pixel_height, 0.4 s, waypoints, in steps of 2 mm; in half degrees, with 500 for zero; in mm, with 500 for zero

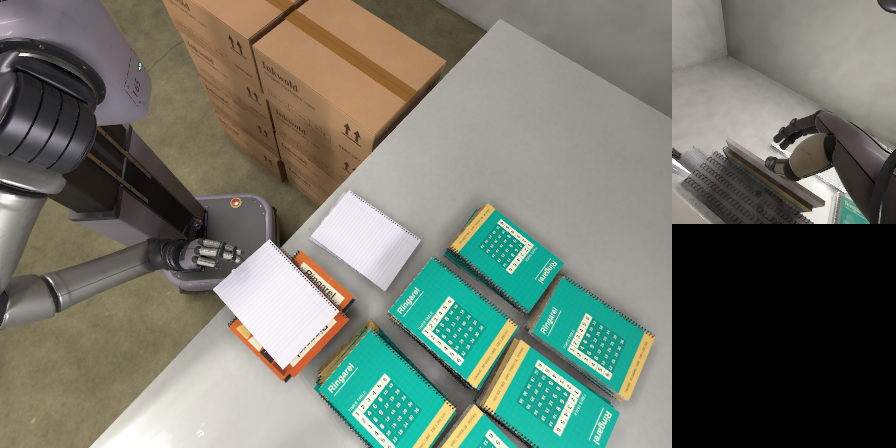R -174 637 158, 97 16 -19, 15 -99 -3, 20, tips 12 23 104, 20 56 106, 5 56 105, -8 34 55. Camera 1575, 2 94 34, 100 -3 0

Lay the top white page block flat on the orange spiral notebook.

R244264469500500500500t501500501i499500499m500500500r500500499
